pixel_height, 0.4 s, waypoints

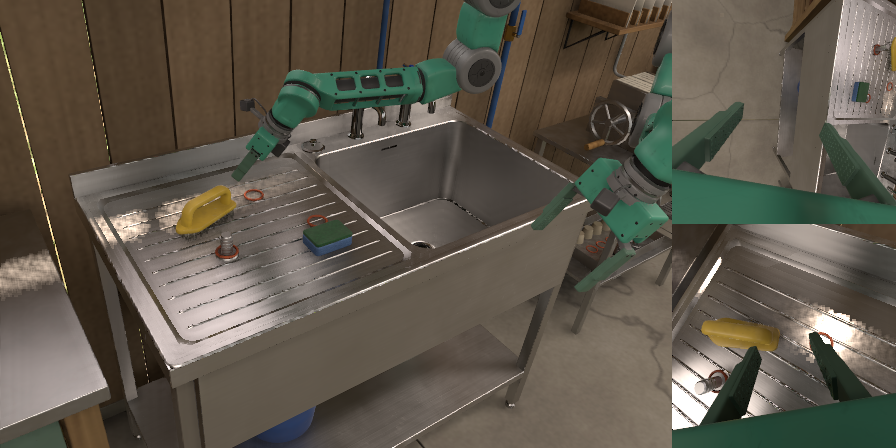R -168 689 1181, -53 84 14, 25 0 97, 63. L 367 517 695, -39 91 13, -39 -29 88, 104. Base. Camera 800, 4 57 82, 100 -6 0

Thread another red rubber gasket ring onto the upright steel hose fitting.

R249173064501502501500 L562251283 B500500500
